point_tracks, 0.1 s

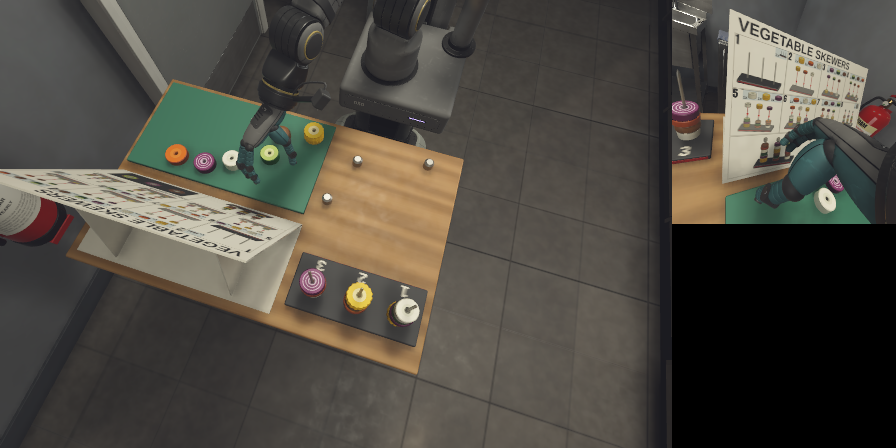R -112 -100 618, 17 64 75, -88 44 -18, 60, tips 13 3 105, 18 75 106, 4 75 106. Base. Camera 690, 1 -34 -94
0: (248.1, 108.0, 0.528)
1: (292.5, 158.3, 0.625)
2: (251.8, 176.8, 0.611)
3: (0.013, 0.003, 0.105)
4: (0.018, 0.075, 0.106)
5: (0.004, 0.075, 0.106)
base: (0.000, 0.000, 0.000)

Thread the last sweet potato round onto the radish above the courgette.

0: (214.8, 96.8, 0.544)
1: (262.8, 148.0, 0.641)
2: (222.2, 165.3, 0.627)
4: (0.018, 0.076, 0.105)
